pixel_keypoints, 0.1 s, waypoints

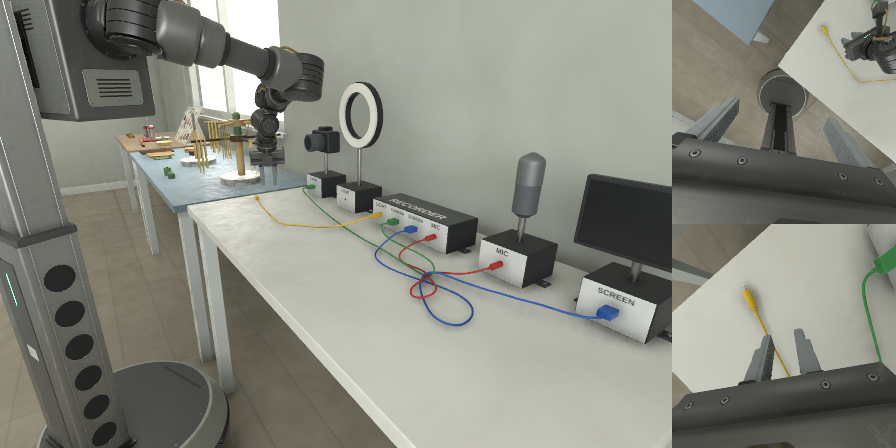R -230 -145 1320, -3 83 55, 98 -7 17, 27. L -496 -514 1163, 1 94 34, 85 18 -50, 110. Base. Camera 392, -1 -94 -34

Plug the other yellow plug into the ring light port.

R424388518420436515432435518 L330179500 B500500500
